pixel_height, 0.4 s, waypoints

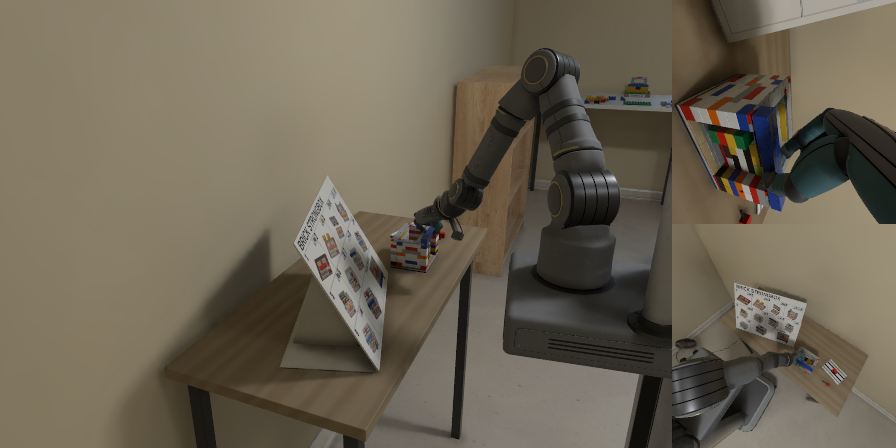R 230 562 1365, 25 75 61, -92 -1 39, 6, tips 13 25 104, 14 49 106, 6 37 56. Base. Camera 654, -1 37 93, 100 3 0

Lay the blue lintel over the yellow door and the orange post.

R428230092500500500494t501504499i501495498m500500500 B500500500
